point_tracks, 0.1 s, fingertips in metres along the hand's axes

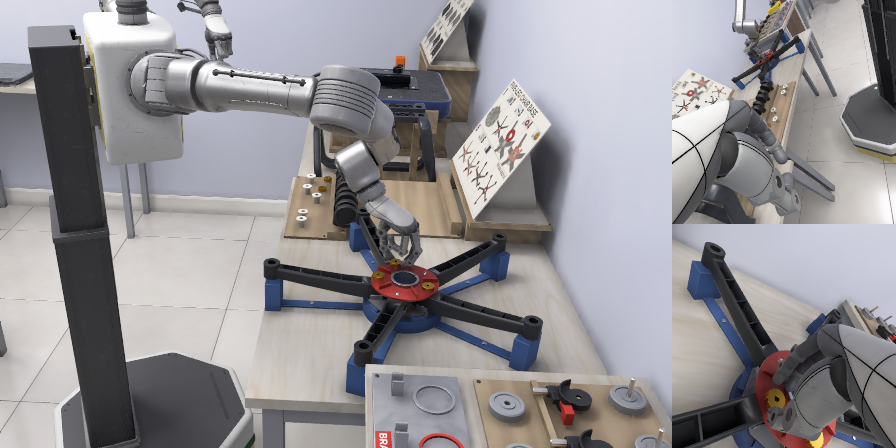R 136 73 1475, -4 89 45, 88 24 -42, 27, tips 15 29 134, 25 72 136, 7 73 135, -11 44 71. L -380 -515 2119, -4 89 46, -54 -40 74, 4, tips 17 -36 122, 19 -66 124, 7 -47 80, -11 -43 71. Base. Camera 1620, 4 -89 -46
0: (400.3, 207.0, 1.422)
1: (386.3, 253.0, 1.485)
2: (405.6, 258.6, 1.465)
3 thumb: (0.015, 0.029, 0.134)
4 index: (0.025, 0.072, 0.136)
5 middle: (0.007, 0.073, 0.135)
6 ring: (-0.011, 0.044, 0.071)
10: (214.4, 23.5, 2.064)
11: (214.7, 61.2, 2.128)
12: (217.7, 62.9, 2.110)
13 thumb: (0.017, -0.036, 0.122)
14 index: (0.019, -0.066, 0.124)
15 middle: (0.007, -0.047, 0.080)
16 ring: (-0.011, -0.043, 0.071)
base: (0.000, 0.000, 0.000)

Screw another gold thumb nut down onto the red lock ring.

0: (399.7, 207.3, 1.420)
1: (385.1, 255.4, 1.475)
2: (406.1, 256.1, 1.475)
3 thumb: (0.015, 0.028, 0.135)
4 index: (0.025, 0.073, 0.136)
6 ring: (-0.011, 0.044, 0.070)
10: (214.5, 23.6, 2.064)
11: (214.8, 61.3, 2.128)
12: (217.8, 62.9, 2.110)
14 index: (0.018, -0.065, 0.124)
